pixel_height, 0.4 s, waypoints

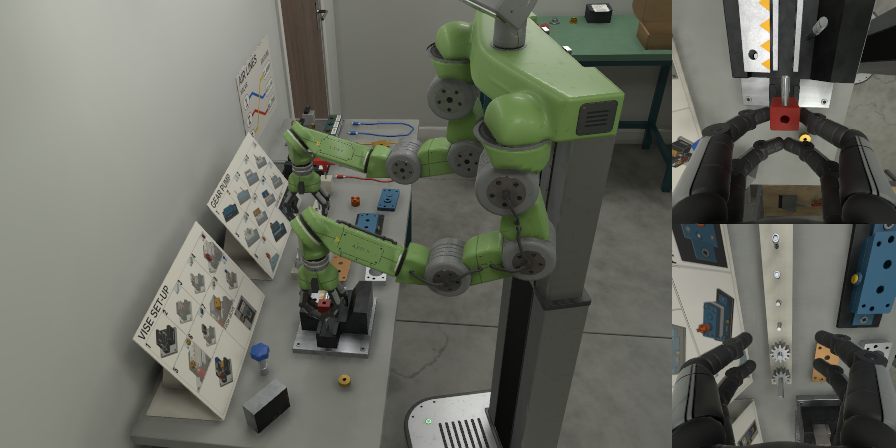R -160 1065 1518, 0 100 0, 99 -1 -16, 69, tips 19 -43 147, 18 43 147, -18 43 147, -18 -43 146. L -108 1051 1087, 2 100 1, 99 -1 -15, 24, tips 18 20 146, 18 -20 146, -18 -6 142, -18 6 141. Base. Camera 1196, -4 59 81, 100 7 0

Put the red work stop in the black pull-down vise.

R308213132500500500501t500500500i500500500m500500500r500500500 L322310142500500500485t500485494i500520492m500505498r500494497 B500500500
